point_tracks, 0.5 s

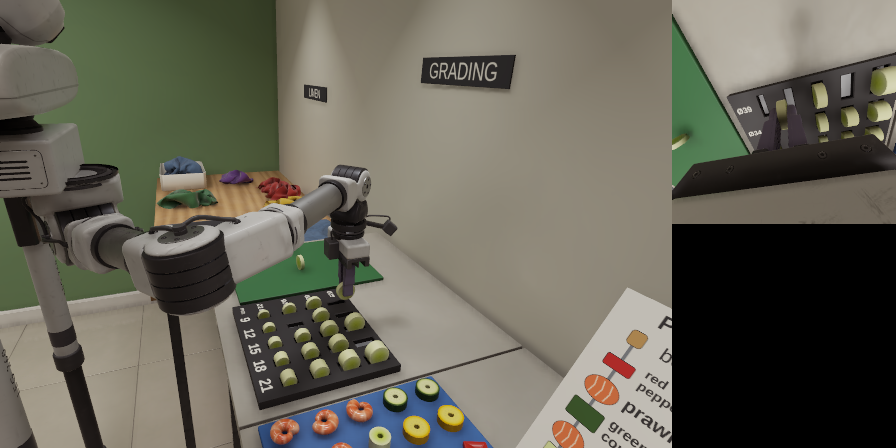R 20 132 827, -3 93 36, 36 35 -87, 11. Base. Camera 492, 3 -93 -36
0: (347.0, 233.5, 0.784)
1: (342.1, 283.1, 0.841)
2: (347.7, 290.3, 0.814)
base: (0.000, 0.000, 0.000)

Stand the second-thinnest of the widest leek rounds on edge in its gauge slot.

0: (346.6, 243.3, 0.780)
1: (341.9, 292.7, 0.836)
2: (347.3, 299.7, 0.812)
